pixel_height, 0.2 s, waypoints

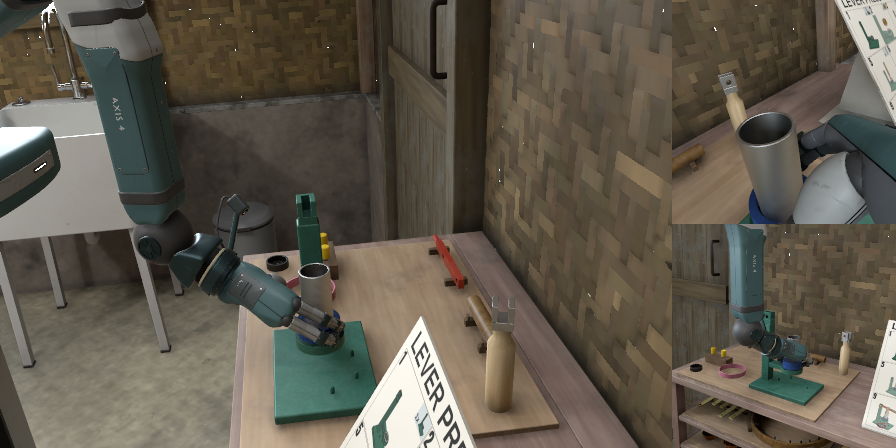R -50 474 722, 63 67 39, 49 5 -87, 51, tips 11 11 124, 25 75 126, 7 79 125. Base. Camera 584, -3 42 91, 100 7 0

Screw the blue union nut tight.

R320319109498498503524t503491500i499518499m500513500 B500500500
